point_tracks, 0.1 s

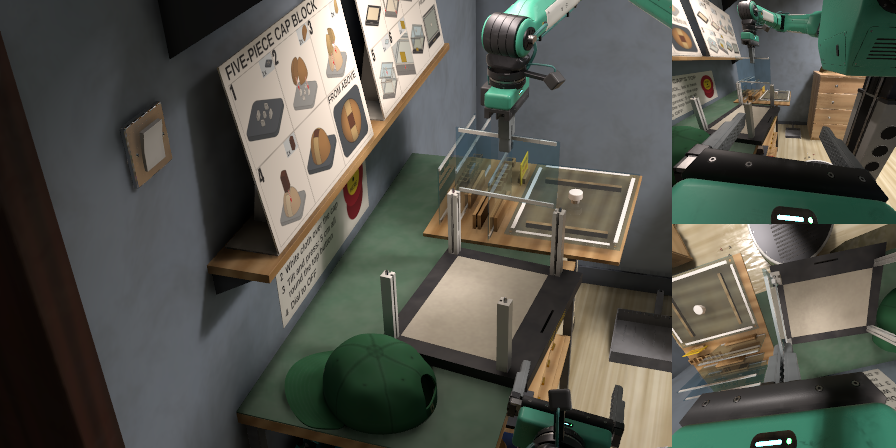R 314 -148 1585, 9 85 52, -47 50 -73, 3. L 309 211 1137, 33 -47 82, 94 23 -24, 110. Base. Camera 1810, -9 -85 -52
0: (506.4, 82.2, 1.522)
1: (507.3, 140.3, 1.593)
2: (503.2, 145.6, 1.577)
10: (559.0, 444.8, 1.039)
11: (619.3, 396.5, 1.122)
12: (520.2, 369.3, 1.153)
base: (0.000, 0.000, 0.000)

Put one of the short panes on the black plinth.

0: (506.3, 85.2, 1.525)
1: (506.9, 143.4, 1.595)
2: (503.3, 148.1, 1.581)
10: (559.0, 444.8, 1.039)
11: (619.4, 396.6, 1.121)
12: (520.3, 369.4, 1.153)
